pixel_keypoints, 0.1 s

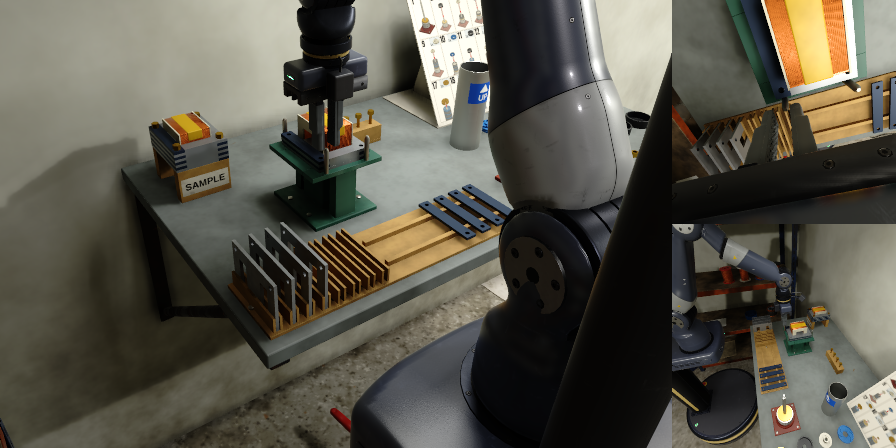R -15 -125 895, -1 82 58, 83 -32 47, 16. Base. Camera 566, 1 -82 -58

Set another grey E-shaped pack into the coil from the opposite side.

R493265453 B500500500
